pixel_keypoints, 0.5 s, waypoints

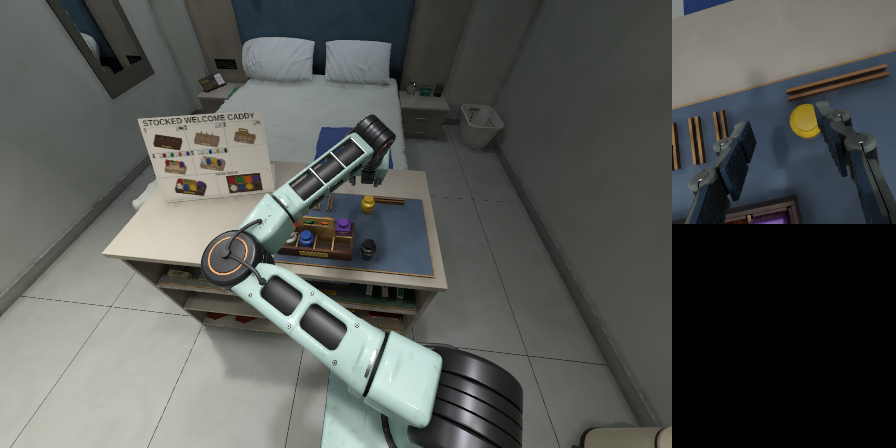R 92 -136 782, 5 14 99, 99 8 -6, 59. Base. Camera 1462, 0 -64 -76

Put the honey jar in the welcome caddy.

R536429566521444557544447557 B500500500
